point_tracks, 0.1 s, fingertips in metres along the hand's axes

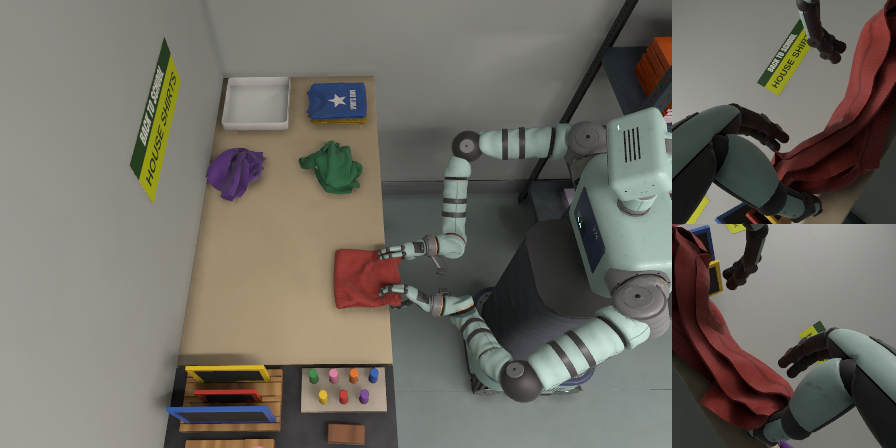R 152 100 1451, -84 28 47, -52 -19 -83, 56, tips 13 6 105, 18 75 105, 3 73 105. L 151 214 1383, -84 28 46, 52 65 55, 59, tips 13 -5 105, 18 -77 106, 3 -77 106. Base. Camera 2129, -1 -52 -86
0: (423.1, 246.1, 1.395)
1: (391.4, 258.2, 1.482)
2: (380.3, 254.8, 1.419)
3 thumb: (0.013, 0.006, 0.105)
4 index: (0.018, 0.075, 0.105)
5 middle: (0.003, 0.073, 0.105)
10: (427.1, 289.1, 1.327)
11: (394.3, 306.1, 1.404)
12: (381.4, 290.3, 1.361)
13 thumb: (0.013, -0.005, 0.105)
14 index: (0.018, -0.077, 0.106)
15 middle: (0.003, -0.077, 0.106)
base: (0.000, 0.000, 0.000)

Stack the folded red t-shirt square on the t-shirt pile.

0: (423.7, 246.5, 1.397)
1: (391.5, 258.4, 1.482)
2: (381.5, 255.4, 1.425)
3 thumb: (0.013, 0.009, 0.105)
4 index: (0.018, 0.070, 0.105)
5 middle: (0.003, 0.068, 0.105)
10: (427.7, 289.3, 1.329)
11: (394.4, 305.6, 1.405)
12: (382.6, 291.2, 1.365)
13 thumb: (0.013, -0.009, 0.105)
14 index: (0.018, -0.074, 0.106)
15 middle: (0.003, -0.072, 0.105)
